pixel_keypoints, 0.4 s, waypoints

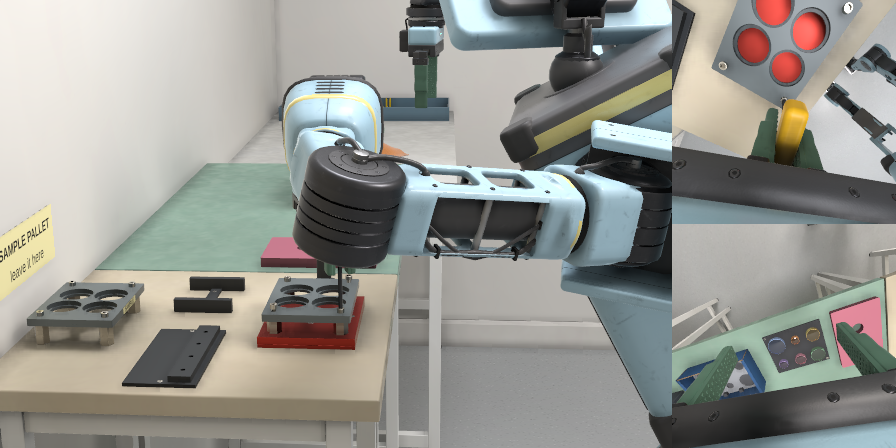R 157 -224 1812, 2 96 26, -22 26 -94, 110. L 5 51 1335, 2 96 27, 97 -8 22, 15. Base. Camera 511, -2 -96 -26

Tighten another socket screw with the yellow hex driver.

R589204500 L502414498510549498496552498 B500500500
